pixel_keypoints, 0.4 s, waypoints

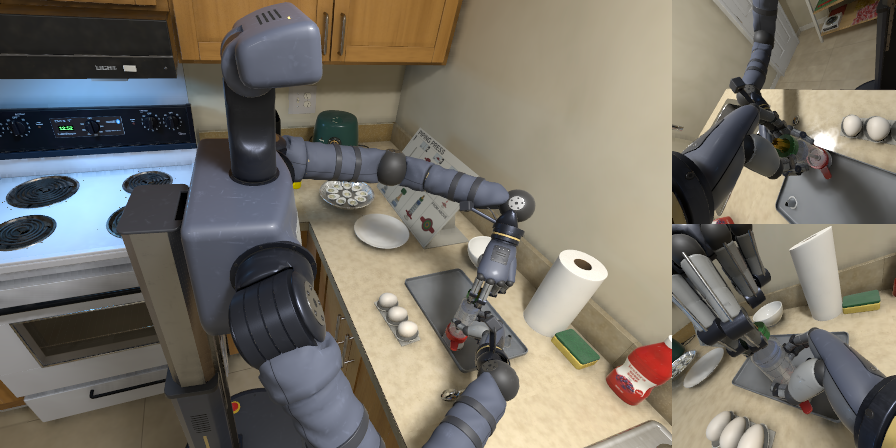R 322 235 890, -40 -14 91, 91 -18 37, 40, tips 14 20 124, 23 74 125, 6 75 125, -10 43 56, -22 42 51. L 328 164 840, -9 79 60, 41 -52 75, 31, tips 15 -24 124, 23 -70 125, 6 -71 125, -10 -42 56, -22 -42 51. Base. Camera 1719, 9 -79 -61

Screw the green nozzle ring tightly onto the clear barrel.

R667671501620643504634635498t501520496i499490499m500491498r500500500l500500500 L656547498642593499633615498t500502500i500498500m500498500r500501500l501501501 B500500500
